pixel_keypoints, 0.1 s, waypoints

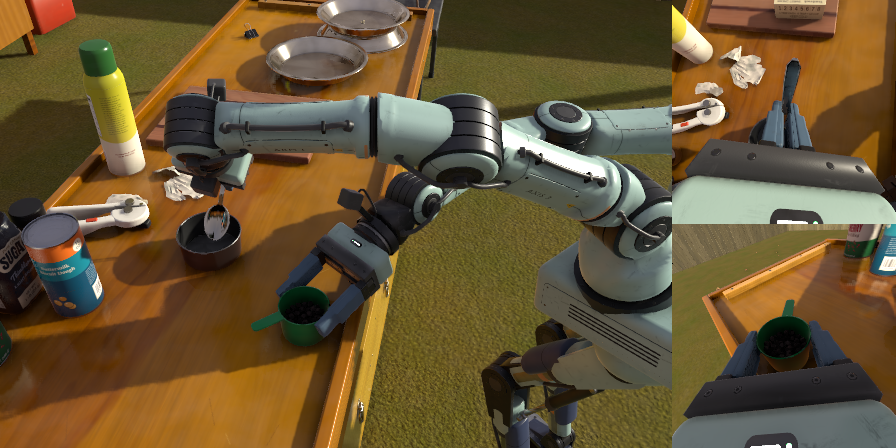R -41 112 776, -69 67 -29, -69 -47 55, 68. L -169 -69 879, -4 17 98, 96 26 0, 10. Camera 1531, 0 -76 -65

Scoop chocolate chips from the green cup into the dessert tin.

R529533500490650501449598498 L376395502396434501380428501
